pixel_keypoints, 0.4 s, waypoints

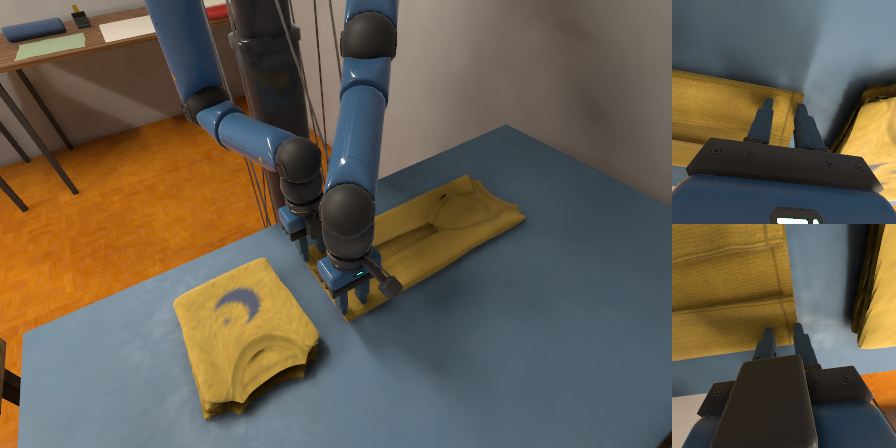R -50 54 743, 5 71 70, -86 39 -33, 28. L 28 139 651, 5 71 71, -86 40 -33, 31. Base. Camera 1362, -5 -71 -70

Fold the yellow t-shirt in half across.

R469479510 L512555512503627509526606510 B500501500
